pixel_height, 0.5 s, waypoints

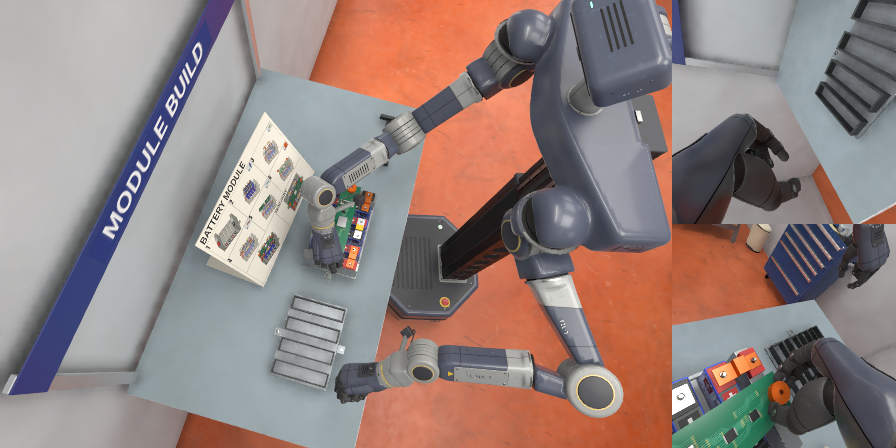R 46 1112 295, 0 100 0, 25 0 -97, 23, tips 15 27 125, 24 65 126, 6 66 125, -10 40 66, -21 39 60. L 87 1052 -61, -17 80 -57, 96 0 -29, 13, tips 16 -27 125, 15 -66 125, 6 -43 74, -10 -40 66, -21 -39 60. Base. Camera 1244, 5 94 33, 100 -5 0

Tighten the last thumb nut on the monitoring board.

R331256132500500500479t505540482i497478492m499479491r500500495l500500497 L348394192500500500501t500500500i500500500m500500500r500500500l500500500
